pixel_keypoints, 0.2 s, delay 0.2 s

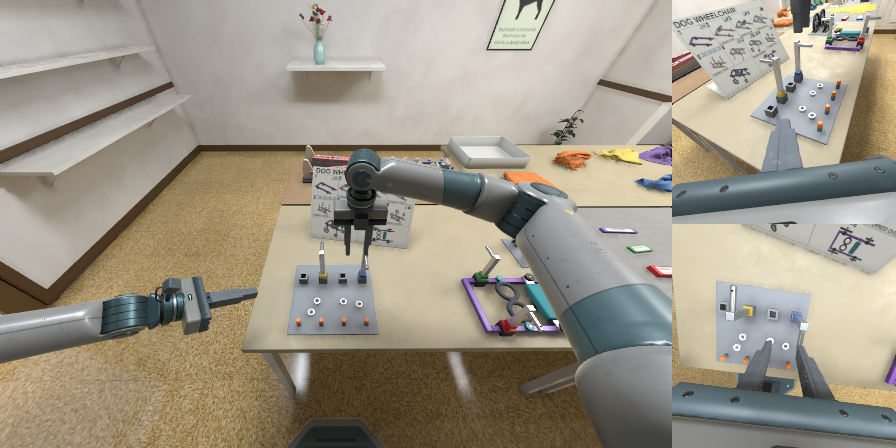R 60 76 651, 1 74 68, 100 -1 0, 40. L -234 194 626, 72 4 69, 56 56 -61, 0. Base. Head 0 43. Camera 709, 0 -73 -68

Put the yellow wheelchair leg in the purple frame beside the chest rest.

R483488562475532555495532556 L368614500 B500500500
